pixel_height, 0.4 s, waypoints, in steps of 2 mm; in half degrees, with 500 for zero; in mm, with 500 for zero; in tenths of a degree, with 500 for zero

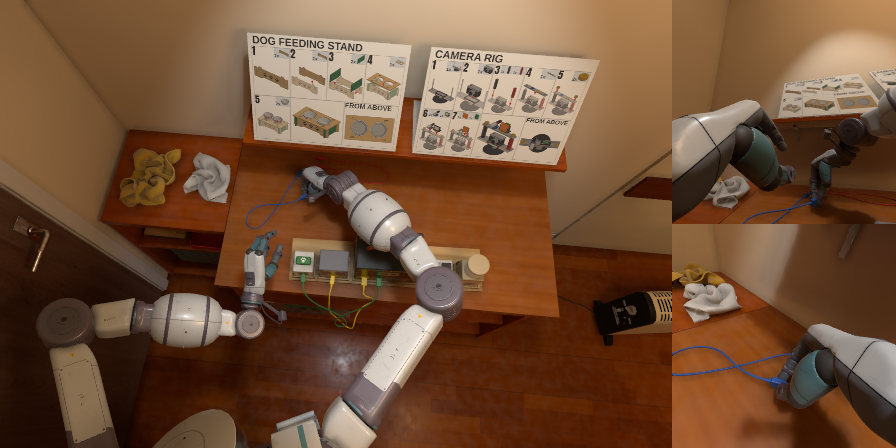R -95 1381 678, -29 95 -11, -36 -1 93, 0, tips 21 43 153, 25 69 155, 9 55 80. L -174 1229 441, 38 41 83, 33 78 -53, 17, tips 21 -32 153, 23 -84 155, 9 -54 93. Base. Camera 2181, 1 93 38, 100 -1 0

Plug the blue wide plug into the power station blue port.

R302207421489497495500t503511497i501489496m500500499 L281237473501500499501t500500500i500499500m500500500 B500500500
